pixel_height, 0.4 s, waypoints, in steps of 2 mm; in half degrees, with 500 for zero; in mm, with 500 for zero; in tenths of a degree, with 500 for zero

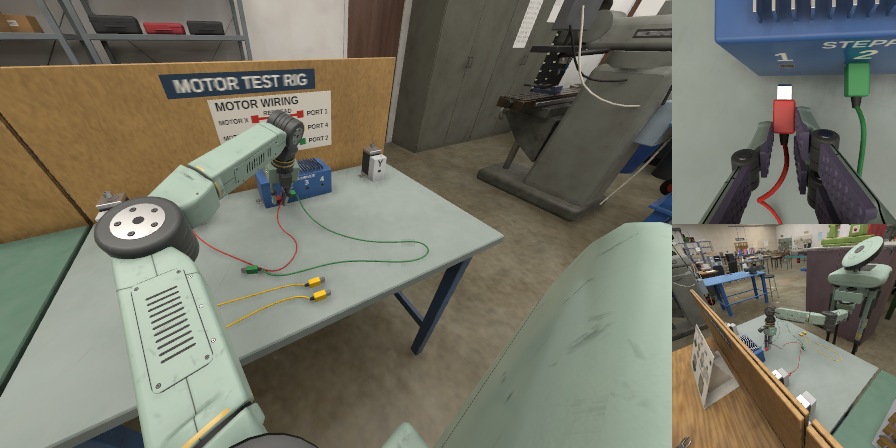R -183 391 628, -25 94 24, 89 12 45, 17. Base. Camera 1340, 0 62 78, 100 0 0

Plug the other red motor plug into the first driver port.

R278198474501500500483 B500500500
